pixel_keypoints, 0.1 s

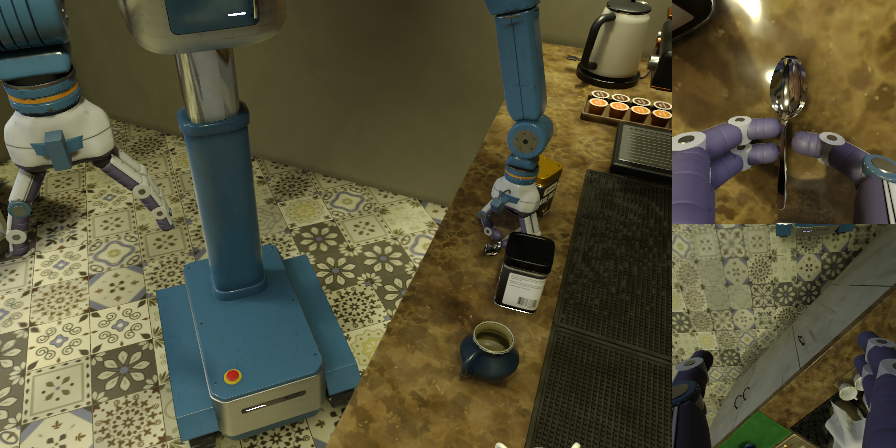R -260 4 604, 0 78 63, 94 -22 26, 126, tips 0 -75 146, 12 74 147, -12 74 147. L 337 39 1132, -4 85 53, -69 -41 60, 9, tips 0 15 129, 12 -11 131, -12 -12 130. Camera 1547, 0 -78 -63

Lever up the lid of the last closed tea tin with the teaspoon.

R223357500185526500327482500 L678450500661525498670531502t500497500i500505500m500505500
